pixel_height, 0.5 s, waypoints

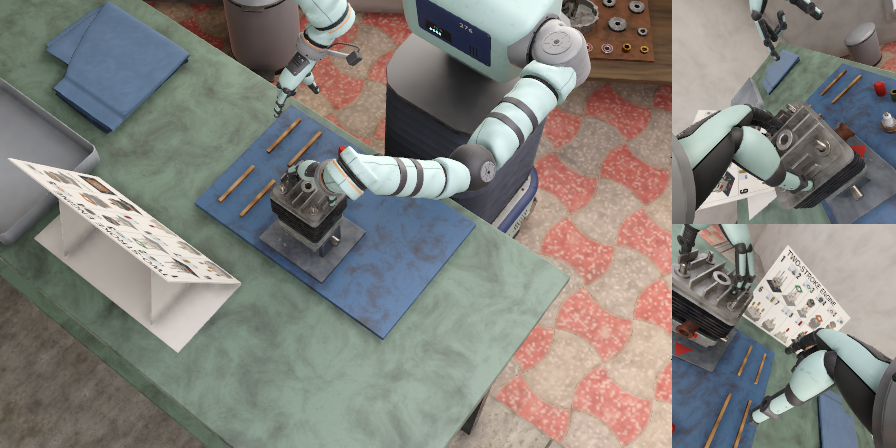R -104 1467 1088, 0 100 0, -81 0 -59, 58, tips 13 -9 103, 13 86 104, 5 37 62. L -67 1500 902, -1 100 1, 79 1 -61, 68, tips 13 1 105, 17 -80 105, 4 -80 105. Base. Camera 1719, -2 87 48, 100 2 0

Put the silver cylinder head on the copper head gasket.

R333118196500511500468t500520501i500474501m500500499 L314186236500500500508t500504501i500496499m500495500 B500500500
